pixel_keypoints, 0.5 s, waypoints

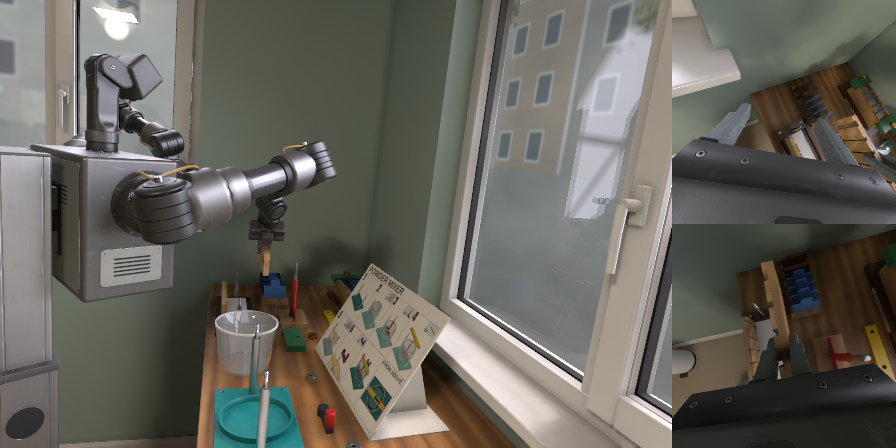R -240 85 1459, -22 68 70, 96 5 26, 16. L -466 -47 1554, 29 63 72, 92 3 -39, 90. Base. Camera 580, 10 -98 -16

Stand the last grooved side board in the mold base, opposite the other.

R418553514412586514418587512 L350444500 B500500500
